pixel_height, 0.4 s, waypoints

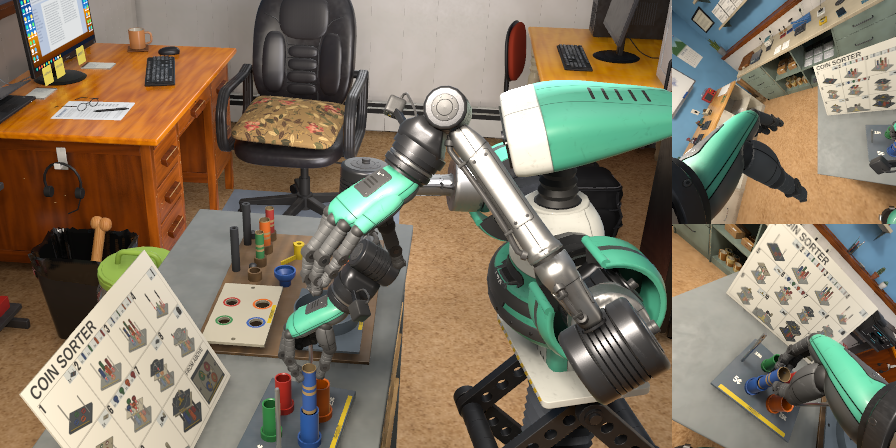R -37 812 1072, 2 100 -3, -100 2 7, 16, tips 15 30 125, 24 61 126, 6 61 125, -11 43 56, -22 42 51. L 27 496 862, 0 100 1, 93 0 37, 96, tips 15 12 123, 21 -106 124, 4 -106 125, -13 -107 122, -28 -104 102. Base. Camera 977, 0 45 89, 100 -1 0

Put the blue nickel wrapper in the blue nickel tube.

R308373159500500500485t502513496i499492498m500495498r500500500l501499500 L354267480 B500500500
